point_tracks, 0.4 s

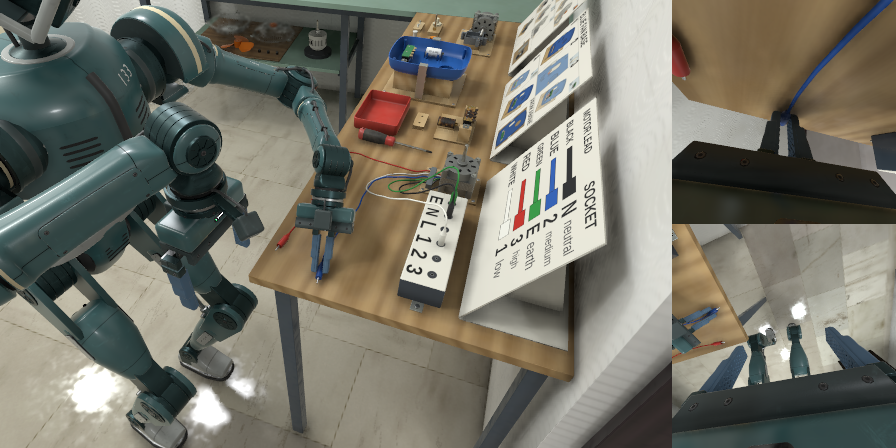R -161 59 629, -1 71 71, -43 63 -64, 110. L -31 84 922, -11 99 8, 99 12 -12, 12. Base. Camera 730, 1 -71 -71
0: (199.1, 200.7, 0.544)
1: (242.8, 235.2, 0.671)
2: (185.7, 302.0, 0.587)
10: (326.1, 205.2, 0.913)
11: (327.3, 266.2, 0.920)
12: (311.7, 264.1, 0.924)
base: (0.000, 0.000, 0.000)

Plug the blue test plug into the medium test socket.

0: (199.3, 200.8, 0.545)
1: (243.0, 235.3, 0.671)
2: (185.9, 302.0, 0.587)
10: (333.3, 190.8, 0.853)
11: (336.3, 252.2, 0.888)
12: (326.7, 250.4, 0.895)
